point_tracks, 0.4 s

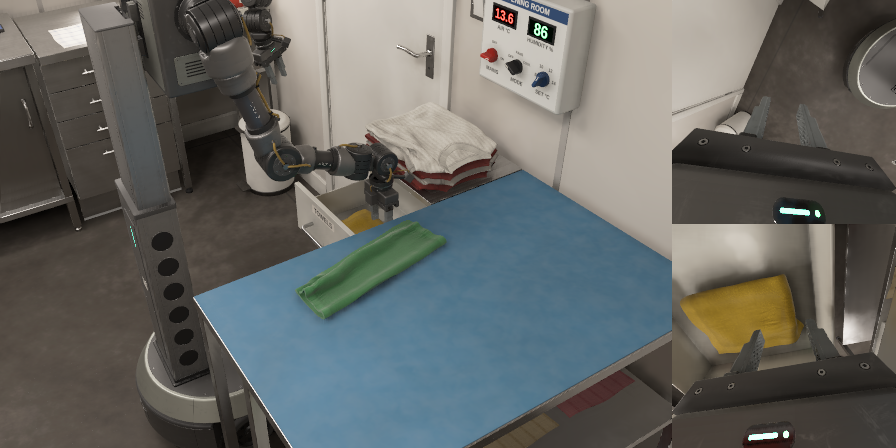R 133 -9 2092, 4 81 58, 51 48 -72, 59. L -193 -494 2405, 27 71 65, -63 64 -44, 38. Base. Camera 1959, -4 -81 -58
0: (380.3, 185.2, 2.022)
1: (373.2, 213.6, 2.120)
2: (388.0, 226.6, 2.063)
10: (265.4, 44.4, 2.327)
11: (271.7, 80.4, 2.392)
12: (283.2, 70.8, 2.418)
base: (0.000, 0.000, 0.000)

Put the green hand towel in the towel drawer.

0: (378.4, 169.8, 1.994)
1: (372.3, 198.8, 2.094)
2: (387.6, 212.0, 2.034)
